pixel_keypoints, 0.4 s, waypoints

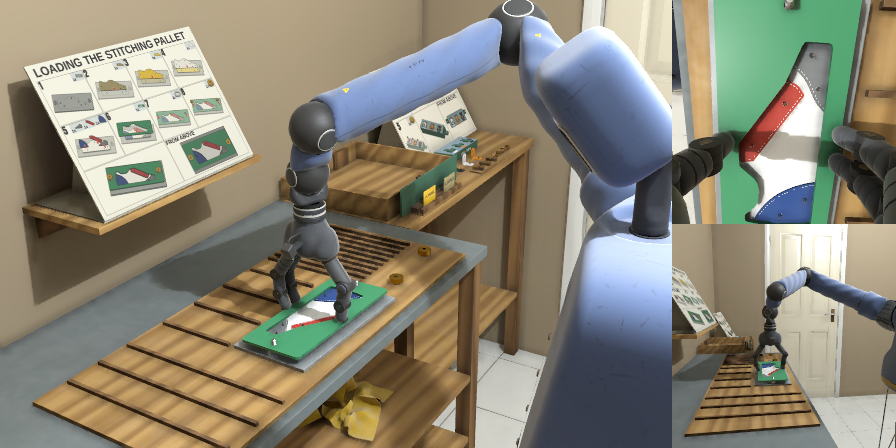R -41 151 1616, 4 92 39, -83 -19 53, 97, tips 0 -62 177, 15 58 178, -15 58 178. Base. Camera 826, -3 -92 -39

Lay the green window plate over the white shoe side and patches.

R475532500502629501454607499t500497504i500507503m500507503 B500500500
